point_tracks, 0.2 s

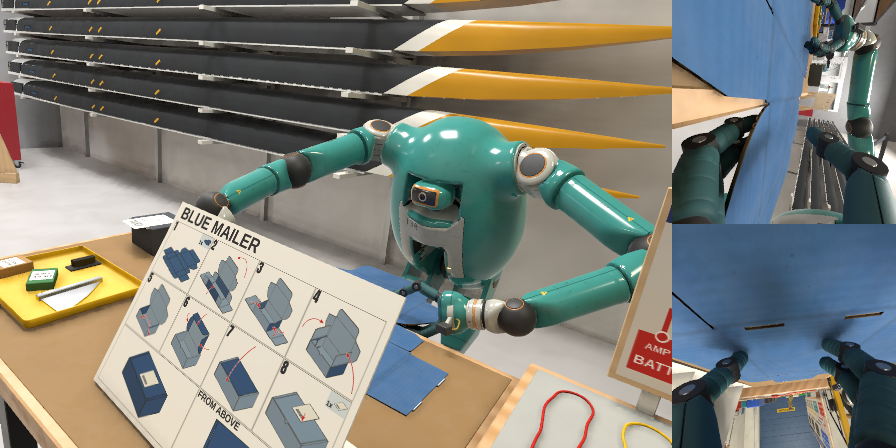R -146 169 913, 49 86 -13, 63 -24 74, 80, tips 0 -49 146, 12 49 146, -12 48 147. L 141 184 968, -86 3 50, -14 -98 -17, 48, tips 0 33 145, 12 -32 146, -12 -32 146. Base. Camera 465, 10 -95 -29
0: (236.6, 254.5, 0.929)
1: (244.4, 315.4, 0.876)
2: (281.1, 296.9, 0.950)
3: (0.000, -0.049, 0.146)
4: (0.012, 0.049, 0.146)
5: (-0.012, 0.048, 0.147)
10: (455.4, 311.9, 0.907)
11: (398.2, 293.0, 0.962)
12: (401.7, 322.7, 0.974)
13: (0.000, 0.033, 0.145)
14: (0.012, -0.032, 0.146)
15: (-0.012, -0.032, 0.146)
base: (0.000, 0.000, 0.000)

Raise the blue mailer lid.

0: (236.7, 258.4, 0.931)
1: (244.1, 319.6, 0.879)
2: (280.8, 300.7, 0.953)
3: (0.000, -0.050, 0.146)
4: (0.012, 0.048, 0.147)
10: (456.0, 300.6, 0.891)
11: (397.0, 283.3, 0.942)
12: (402.3, 312.1, 0.961)
13: (0.000, 0.034, 0.145)
